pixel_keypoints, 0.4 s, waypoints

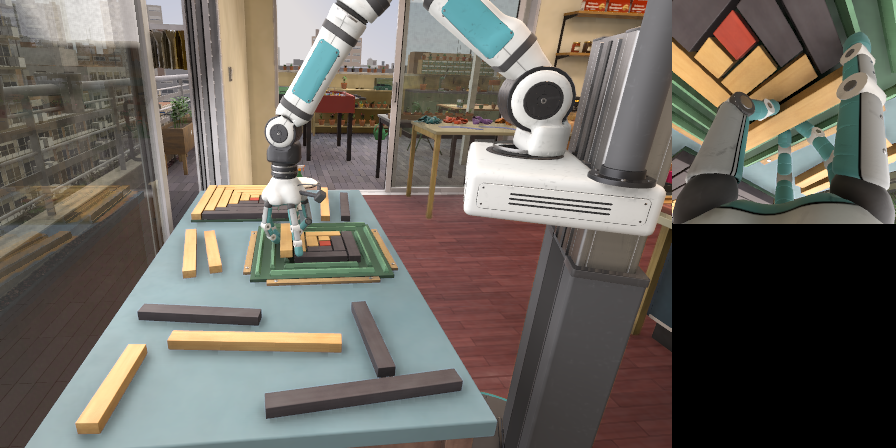R -123 29 990, -3 93 36, -99 1 -12, 30, tips 0 -22 146, 95 -30 144, 13 19 146, -13 19 146, -95 -31 143. Base. Camera 424, 3 -93 -36

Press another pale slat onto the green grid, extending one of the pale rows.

R439442495455514497426514494t500488500i518494486m507508501r492509499l483495488 B500500500
